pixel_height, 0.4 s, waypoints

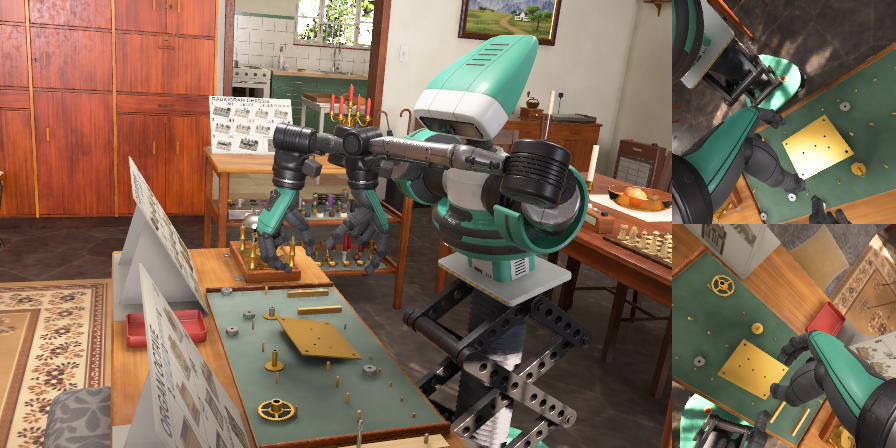R -43 402 1159, 48 86 20, -79 52 -33, 36, tips 15 21 124, 24 72 125, 7 72 126, -10 41 66, -21 40 59. L 59 405 1203, -48 85 -20, -79 -52 -32, 93, tips 15 6 124, 24 -100 125, 6 -103 125, -10 -40 66, -21 -39 60. Base. Camera 595, 2 27 96, 100 -8 0

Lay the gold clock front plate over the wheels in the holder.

R294283140501500500499t500500500l499500499 L347282133500500500457t500476500i500522500m500521500l500500500 B500500500
